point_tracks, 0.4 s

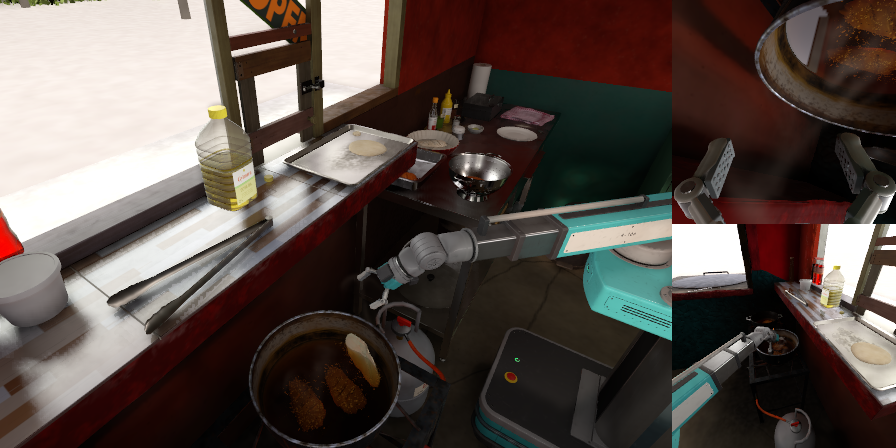R 74 175 957, -72 57 38, 35 78 -51, 70. Camera 1628, 0 -82 -57
0: (401.5, 267.0, 0.911)
1: (357.4, 276.8, 0.980)
2: (371.1, 307.8, 0.934)

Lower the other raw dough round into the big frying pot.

0: (402.7, 252.0, 0.884)
1: (357.7, 263.8, 0.954)
2: (372.1, 294.8, 0.908)
